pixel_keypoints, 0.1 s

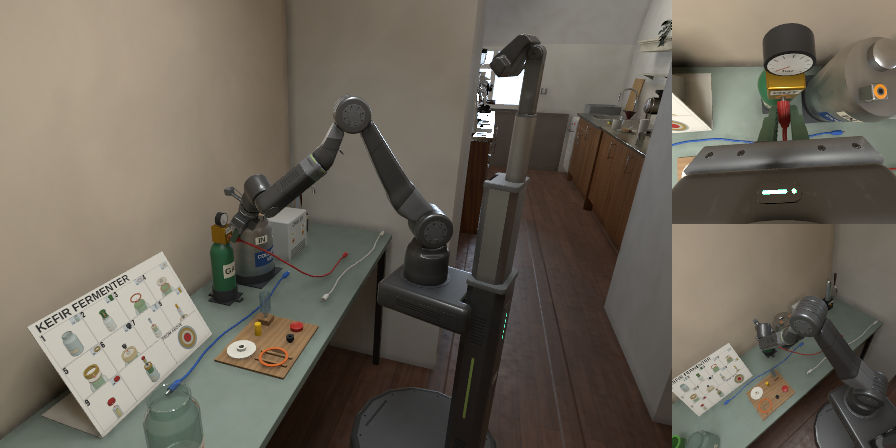R -338 43 1444, -46 67 59, 33 -49 81, 16. Base. Camera 1593, 1 -93 -36

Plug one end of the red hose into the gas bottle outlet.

R407480504393518508396514499
